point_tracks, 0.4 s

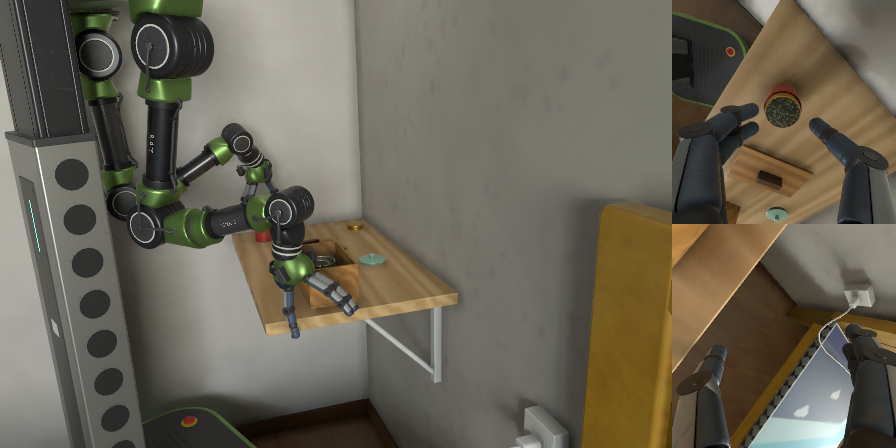R -30 191 1132, 50 87 3, 76 -42 -50, 126, tips 0 -75 146, 12 74 147, -12 74 147. L -223 -43 1714, 5 96 28, 63 -24 73, 55, tips 0 37 145, 12 -35 147, -12 -35 147. Base. Camera 515, -5 -96 -27
0: (289.9, 266.6, 1.129)
1: (293.8, 330.4, 1.169)
2: (348.2, 305.8, 1.095)
3: (0.000, -0.075, 0.146)
4: (0.012, 0.074, 0.147)
5: (-0.012, 0.074, 0.147)
10: (257.7, 169.7, 1.680)
11: (270.2, 206.1, 1.741)
12: (252.0, 211.7, 1.686)
13: (0.000, 0.037, 0.145)
14: (0.012, -0.035, 0.147)
15: (-0.012, -0.035, 0.147)
base: (0.000, 0.000, 0.000)

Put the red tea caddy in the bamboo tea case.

0: (289.9, 266.9, 1.128)
1: (293.8, 330.7, 1.168)
2: (348.2, 306.1, 1.095)
10: (258.2, 177.9, 1.685)
11: (269.5, 214.2, 1.743)
12: (253.5, 219.4, 1.694)
13: (0.000, 0.032, 0.145)
14: (0.012, -0.030, 0.147)
15: (-0.012, -0.030, 0.147)
